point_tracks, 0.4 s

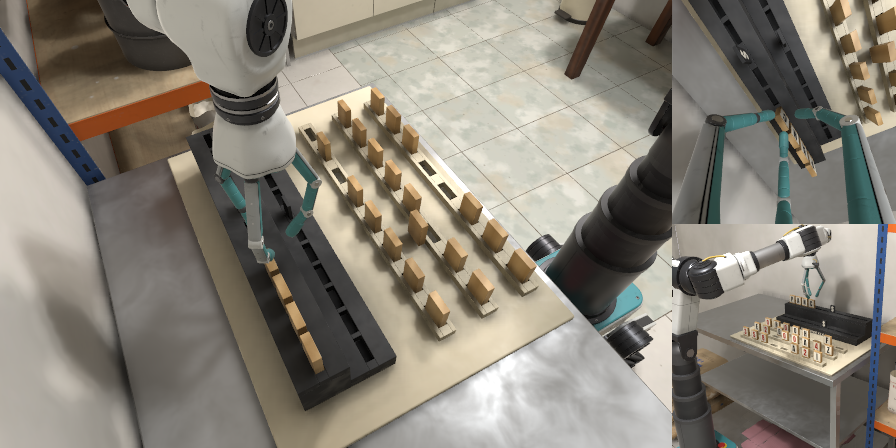R -82 17 568, -1 62 79, 84 43 -33, 35, tips 0 -23 199, 22 13 199, -20 11 199. Base. Camera 1457, -5 -58 -81
0: (258.6, 169.1, 0.474)
1: (254.0, 226.6, 0.578)
2: (287.9, 245.5, 0.559)
3: (0.000, -0.023, 0.199)
4: (0.022, 0.013, 0.199)
5: (-0.020, 0.011, 0.199)
base: (0.000, 0.000, 0.000)

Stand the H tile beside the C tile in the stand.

0: (313.5, 128.7, 0.545)
1: (300.6, 185.9, 0.649)
2: (331.9, 201.4, 0.631)
4: (0.021, 0.012, 0.200)
5: (-0.021, 0.012, 0.200)
